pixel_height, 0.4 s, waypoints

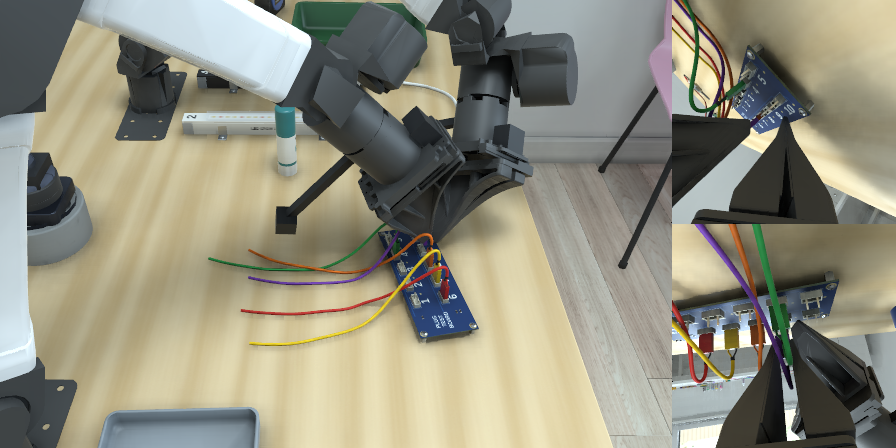R 92 469 540, 68 72 14, -22 2 98, 11. L 114 492 564, -14 67 -73, 73 57 38, 0. Camera 514, 0 65 76, 100 -1 0

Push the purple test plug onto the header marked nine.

R417232039500499500496 L434231021500500500500
